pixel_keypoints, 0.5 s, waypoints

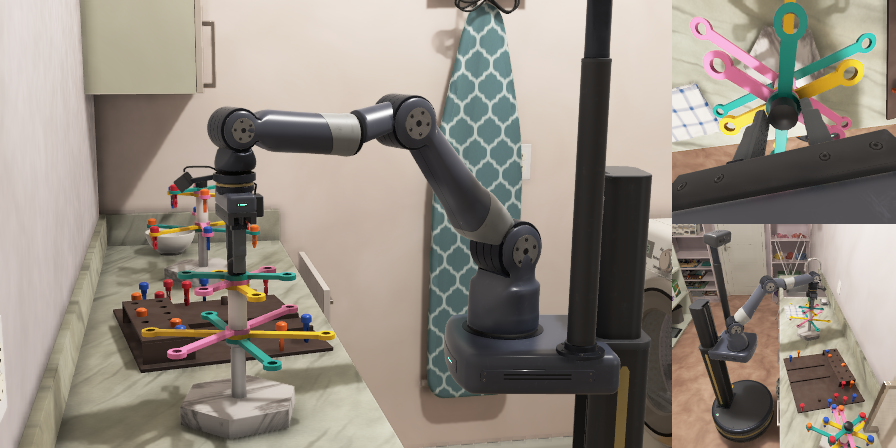R -167 64 1551, 0 98 18, -31 -18 93, 39. Base. Camera 633, 0 -98 -19

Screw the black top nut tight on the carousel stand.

R399450500402557511400553488 B500500500
